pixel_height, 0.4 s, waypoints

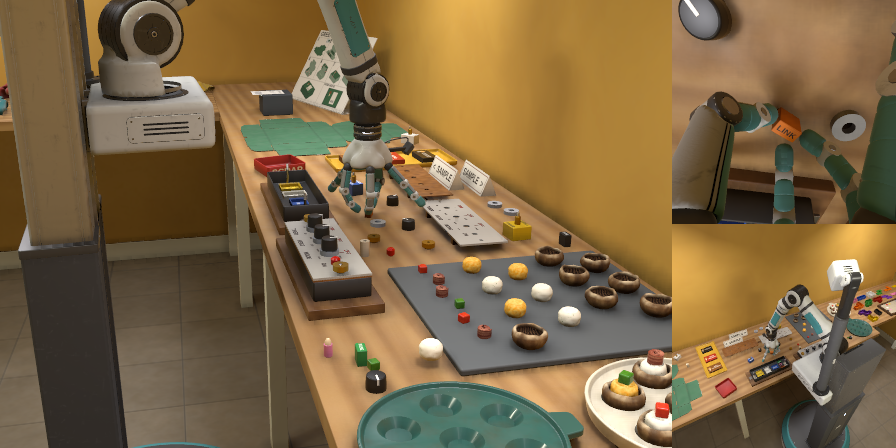R 64 503 1590, 0 100 0, -52 0 -86, 30, tips 0 -23 145, 112 -36 130, 13 19 146, -13 19 146, -112 -36 130. Base. Camera 528, 0 32 95, 100 1 0

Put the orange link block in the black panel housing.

R366205024500501500490t500504501i500500500m499497501r503495501l500499500
